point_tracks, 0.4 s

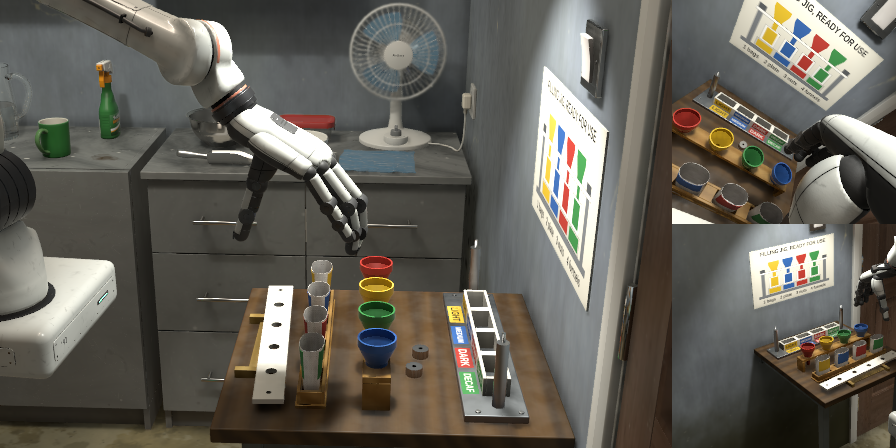R -55 12 1277, -1 94 35, 99 5 -12, 136, tips 21 -16 175, 30 148 177, 6 149 178, -18 150 173, -40 147 146. Base. Camera 694, 1 -94 -35
0: (295.8, 151.0, 1.234)
1: (243.1, 228.8, 1.286)
2: (350.6, 234.6, 1.268)
3: (0.021, -0.016, 0.175)
4: (0.030, 0.148, 0.177)
5: (0.006, 0.149, 0.178)
6: (-0.018, 0.150, 0.173)
7: (-0.040, 0.147, 0.146)
base: (0.000, 0.000, 0.000)

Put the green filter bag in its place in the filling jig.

0: (296.2, 177.0, 1.247)
1: (244.0, 253.0, 1.299)
2: (350.5, 259.1, 1.280)
3: (0.021, -0.015, 0.175)
